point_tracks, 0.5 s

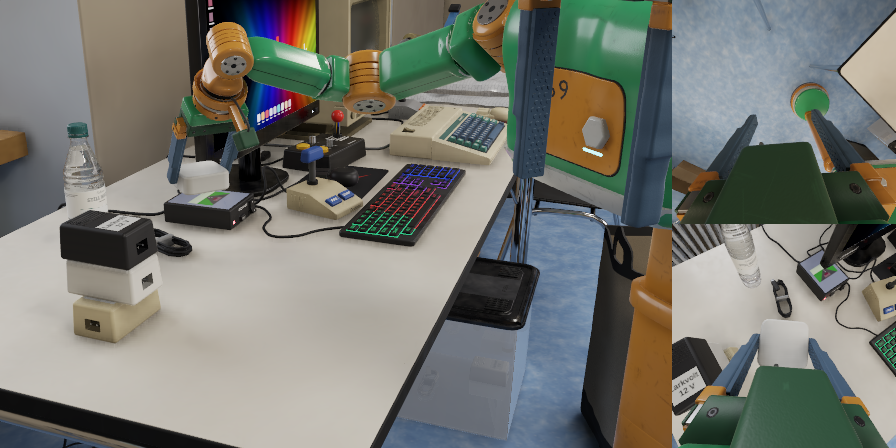R -199 -78 1108, -30 59 75, 86 -18 48, 70. L 137 -26 424, 0 93 36, -41 -32 85, 80. Camera 507, 0 -93 -36
0: (213.3, 111.5, 1.018)
1: (169.2, 174.0, 1.086)
2: (227.1, 165.0, 1.129)
10: (606.8, -52.1, 0.381)
11: (524.0, 154.1, 0.467)
12: (648.4, 203.3, 0.382)

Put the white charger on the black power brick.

0: (162.1, 96.7, 0.943)
1: (106.4, 172.1, 0.978)
2: (150.1, 157.7, 1.042)
10: (607.5, -51.9, 0.381)
11: (524.4, 154.3, 0.467)
12: (648.9, 203.8, 0.382)
